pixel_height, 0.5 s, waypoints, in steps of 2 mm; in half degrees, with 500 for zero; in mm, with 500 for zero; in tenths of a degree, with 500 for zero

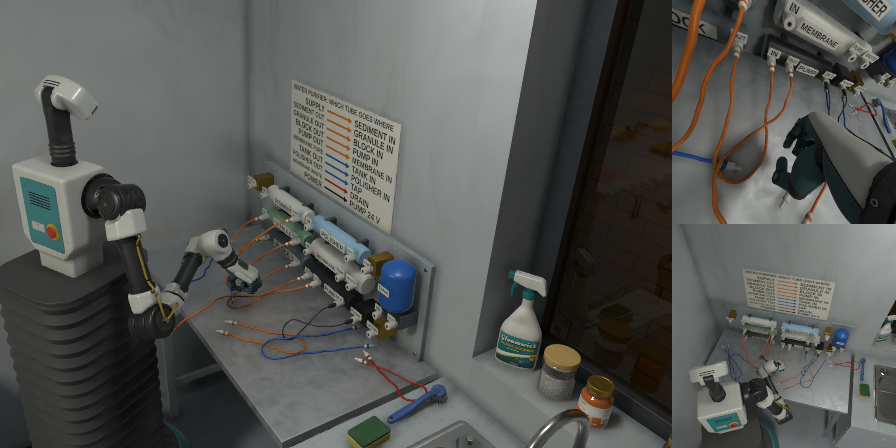R -248 1073 1665, -11 99 9, 99 10 10, 6, tips 18 32 107, 18 62 108, 7 44 74, -10 40 66, -21 39 60. Base. Camera 1970, 2 44 90, 100 -5 0

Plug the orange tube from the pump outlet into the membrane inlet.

R222298449485461510501t500500500i500500500m499500501r500500500l500500500 B500500500
